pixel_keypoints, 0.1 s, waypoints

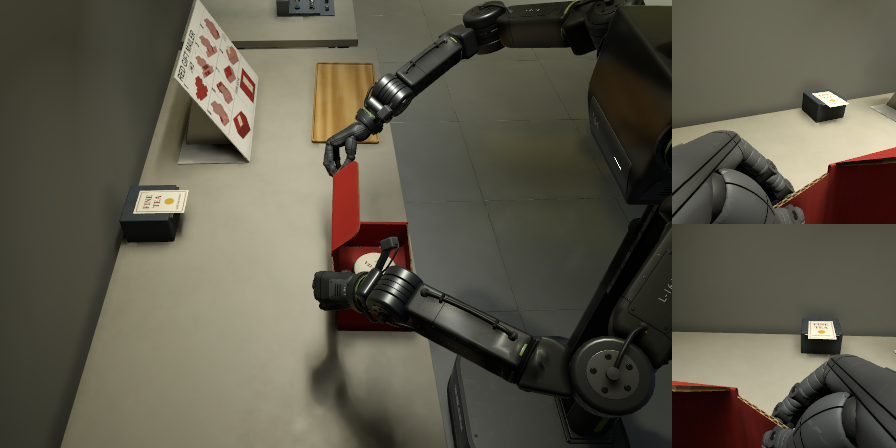R 6 -103 1208, -8 99 7, -99 -9 13, 0, tips 14 35 104, 18 44 105, 7 44 104, -10 42 102, -23 40 92. L -3 98 1012, 3 4 100, 100 2 -3, 0, tips 14 -35 103, 17 -44 105, 5 -44 104, -11 -42 102, -23 -43 92. Base. Camera 991, 1 -70 -72

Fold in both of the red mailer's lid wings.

R508341500507426500498425500t505539471i497476486m497488494r500494497l500498500 L499587500506580500492580499t506464475i499523487m500511494r501507498l500502500 B500500500
